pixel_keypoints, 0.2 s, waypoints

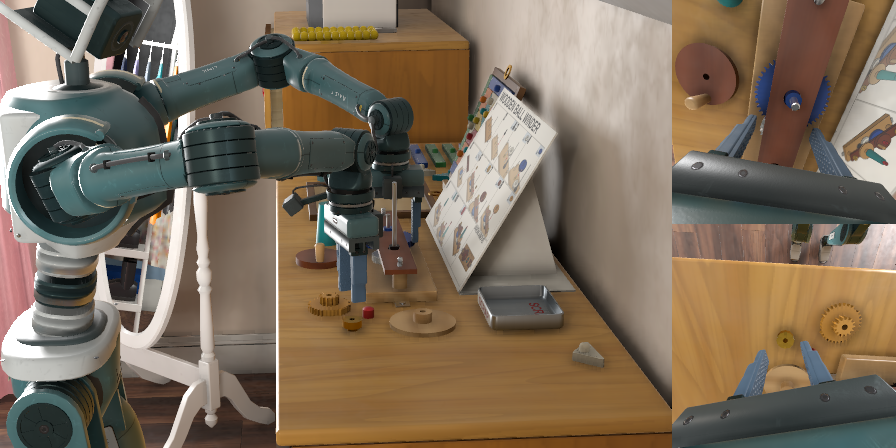R 24 95 1658, 2 96 27, -33 -25 91, 46. L 94 20 1942, 1 96 29, 100 -2 4, 74. Base. Camera 1660, -1 -96 -28

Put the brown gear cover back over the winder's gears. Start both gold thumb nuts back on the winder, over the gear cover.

R513477500522604500508584500 L553402498580502498526505498 B500499500
